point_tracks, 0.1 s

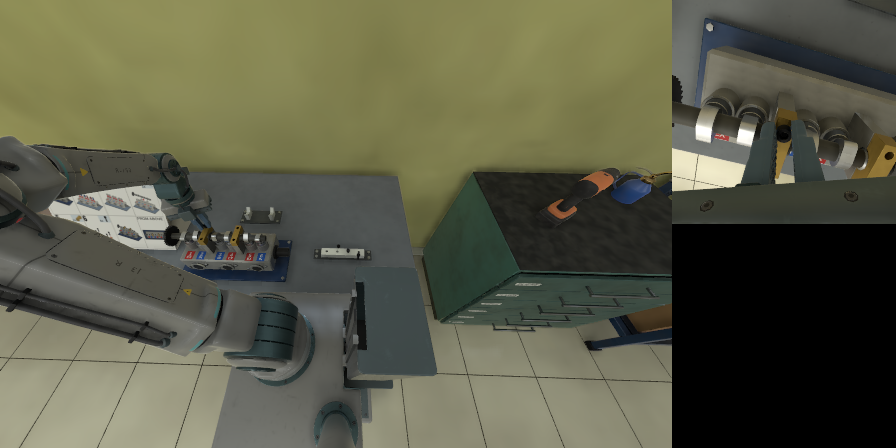R -415 2 704, 0 58 81, 94 -27 19, 12. Base. Head -89 54. Camera 766, 0 -58 -81
0: (181.9, 197.8, 0.607)
1: (197.8, 224.9, 0.701)
2: (208.5, 222.2, 0.708)
base: (0.000, 0.000, 0.000)
head: (-1.547, 0.947)

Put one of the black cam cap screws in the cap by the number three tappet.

0: (182.1, 198.0, 0.608)
1: (200.0, 224.3, 0.704)
2: (206.8, 222.6, 0.708)
head: (-1.546, 0.947)
